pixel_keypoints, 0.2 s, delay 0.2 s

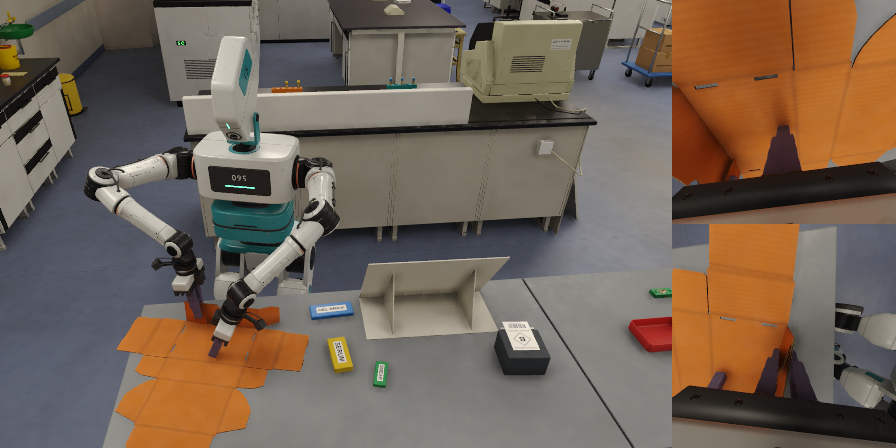R -431 277 1602, 8 84 54, 14 -54 83, 17. L -362 379 1501, -42 74 53, -13 53 -84, 0. Base. Camera 1164, 1 -83 -55

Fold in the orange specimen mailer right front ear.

R339589495343645485353620505 L391656508378697509380690508 B500500500
